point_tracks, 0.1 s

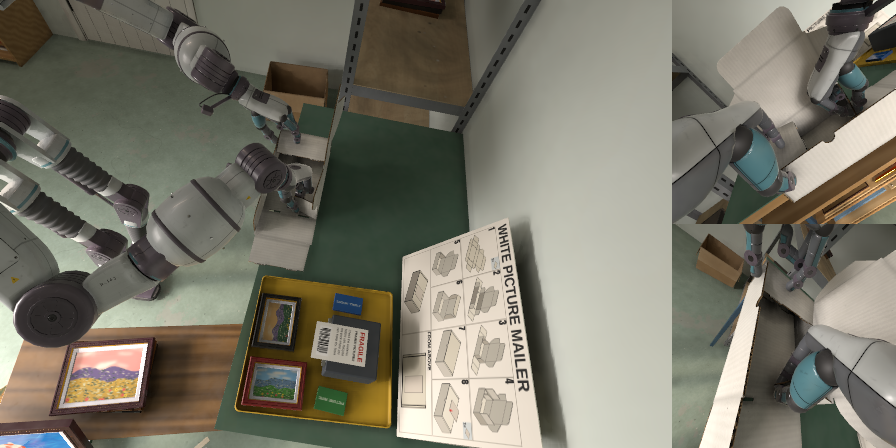R -101 -59 974, 7 65 76, 52 -67 53, 0, tips 21 39 153, 26 57 151, 8 57 78. L -147 -246 1008, 24 50 84, -95 -6 31, 29, tips 20 -24 153, 22 -93 154, 9 -55 84. Base. Camera 1692, 12 -50 -86
0: (291.7, 168.9, 0.883)
1: (296.6, 204.2, 0.969)
2: (300.7, 199.7, 0.979)
3: (0.021, 0.039, 0.153)
4: (0.026, 0.057, 0.151)
5: (0.008, 0.057, 0.078)
10: (267.3, 105.5, 0.908)
11: (276.3, 137.9, 1.016)
12: (291.7, 137.7, 1.000)
13: (0.020, -0.024, 0.153)
14: (0.022, -0.093, 0.154)
15: (0.009, -0.055, 0.084)
base: (0.000, 0.000, 0.000)

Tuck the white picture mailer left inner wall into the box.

0: (291.4, 175.2, 0.900)
1: (296.0, 209.1, 0.987)
2: (300.0, 204.5, 0.997)
3: (0.023, 0.055, 0.149)
4: (0.027, 0.054, 0.150)
5: (0.008, 0.056, 0.078)
10: (276.1, 114.5, 0.909)
11: (278.1, 142.4, 1.021)
12: (293.6, 144.6, 1.013)
13: (0.022, -0.025, 0.153)
14: (0.022, -0.092, 0.154)
15: (0.009, -0.055, 0.087)
